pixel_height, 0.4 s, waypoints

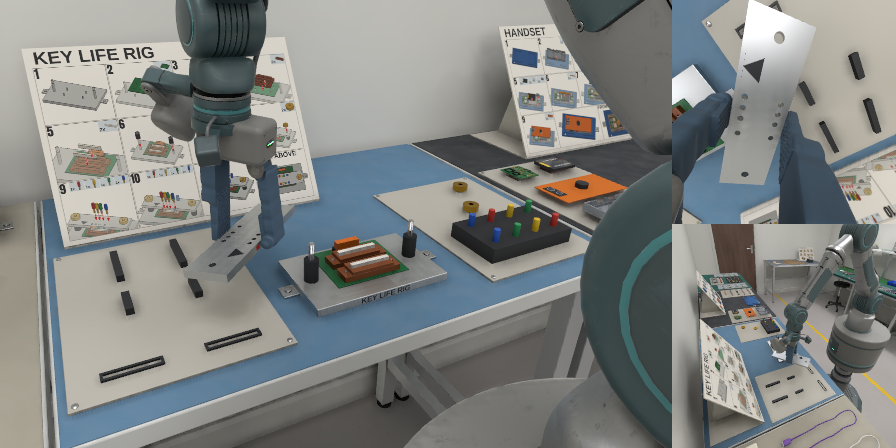R -133 311 592, -6 100 2, -95 -6 32, 55. Base. Camera 396, 1 45 89, 100 -2 0

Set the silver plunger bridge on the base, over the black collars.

R297205102504552506492 B500500500
